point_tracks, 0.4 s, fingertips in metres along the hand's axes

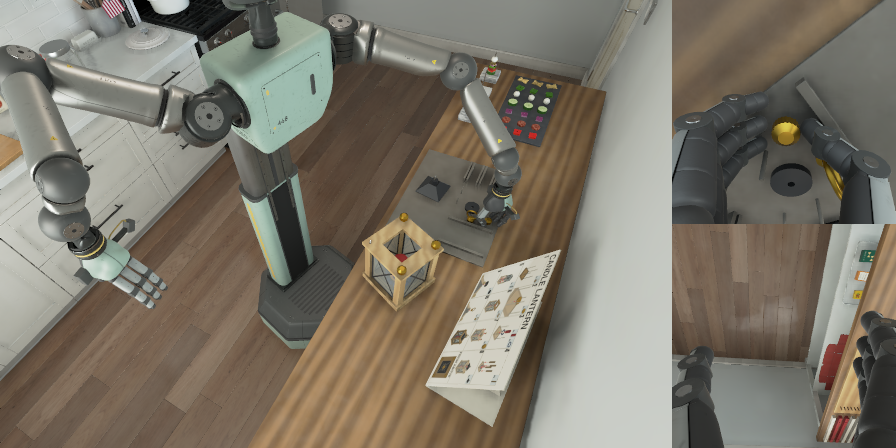R -459 135 893, 6 61 79, 94 23 -25, 126, tips 0 -75 145, 23 74 147, 0 74 147, -23 74 147. L 542 -12 1424, 7 61 79, -94 30 -15, 29, tips 0 24 145, 23 -22 146, 0 -23 147, -23 -22 146. Base. Camera 1188, -6 -60 -80
0: (98.2, 254.4, 0.797)
1: (100.5, 275.4, 0.911)
2: (154.3, 293.2, 0.874)
3 thumb: (0.000, -0.075, 0.145)
4 index: (0.023, 0.074, 0.147)
5 middle: (0.000, 0.074, 0.147)
6 ring: (-0.023, 0.074, 0.147)
10: (497.7, 197.2, 1.329)
11: (483.0, 221.8, 1.420)
12: (495.3, 217.6, 1.428)
13 thumb: (0.000, 0.024, 0.145)
14 index: (0.023, -0.022, 0.146)
15 middle: (0.000, -0.023, 0.147)
16 ring: (-0.023, -0.022, 0.146)
base: (0.000, 0.000, 0.000)

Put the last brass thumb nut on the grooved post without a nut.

0: (98.2, 254.3, 0.798)
1: (100.4, 275.3, 0.911)
2: (154.3, 293.1, 0.875)
10: (497.6, 197.5, 1.330)
11: (483.7, 221.7, 1.422)
12: (494.4, 218.1, 1.428)
13 thumb: (0.000, 0.020, 0.145)
14 index: (0.023, -0.018, 0.146)
15 middle: (0.000, -0.018, 0.147)
16 ring: (-0.023, -0.019, 0.146)
